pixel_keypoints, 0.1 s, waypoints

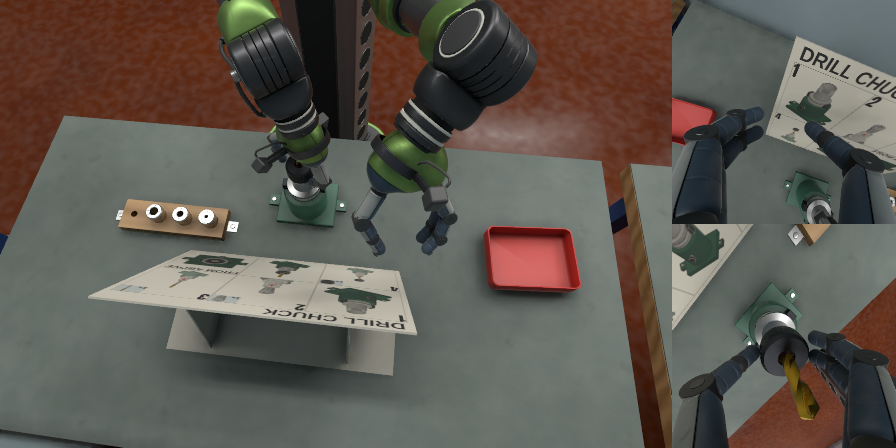R -63 -101 699, -12 22 97, -68 -73 9, 53, tips 0 -36 145, 12 34 147, -12 35 147. L 87 23 516, 6 79 61, -99 14 -8, 44, tips 0 32 145, 12 -30 147, -12 -30 147. Base. Camera 762, -3 -38 -93

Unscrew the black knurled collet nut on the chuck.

R465370498477440497453387502t500500500i500500500m500499500 L570403499539530500591520500t500500500i500500500m500500500 B500500500
